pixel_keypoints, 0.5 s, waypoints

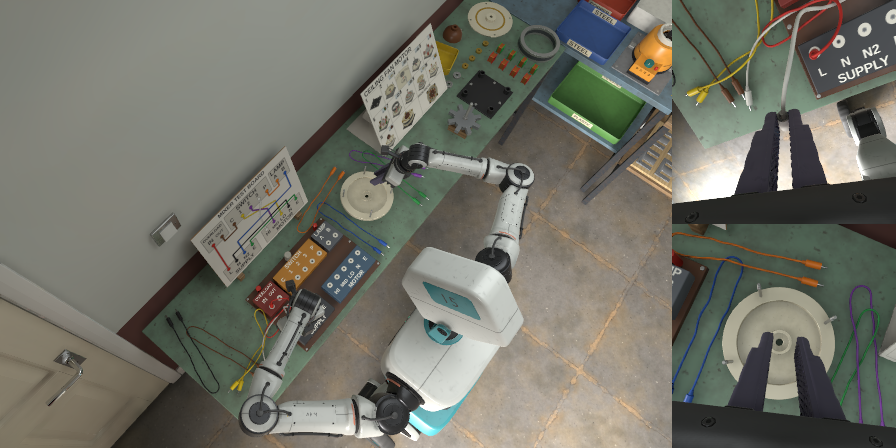R 138 -157 1869, -43 18 89, 41 -83 37, 23. L -125 333 1629, -19 50 84, 80 -41 43, 11. Base. Camera 1825, 5 -39 -92

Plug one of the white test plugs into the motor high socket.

R557416500 L504598524487593523482600527 B500500500
